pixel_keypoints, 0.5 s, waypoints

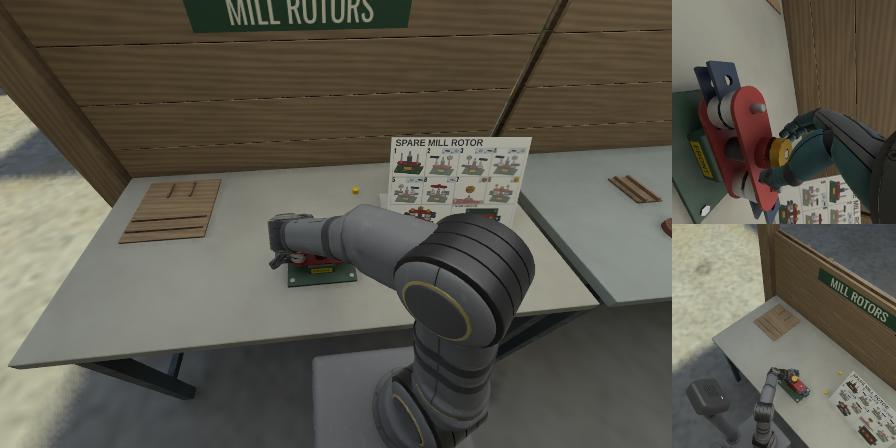R -47 34 674, 46 45 76, -33 -71 62, 51, tips 13 7 105, 18 71 105, 3 71 105. Base. Head -6 49. Camera 669, 0 -66 -75

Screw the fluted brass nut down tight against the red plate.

R448497495488533494476502498t500500500i500500500m500500500 B500500500 E499500
